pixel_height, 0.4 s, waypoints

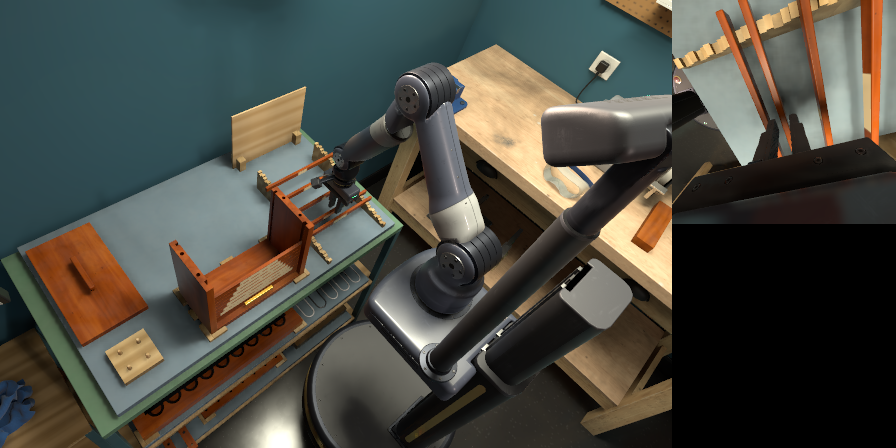R 181 1062 855, 0 100 0, -67 0 75, 18. Base. Camera 1146, 14 79 59, 99 -17 0

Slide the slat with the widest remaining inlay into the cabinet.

R333208071500500500482 B500500500
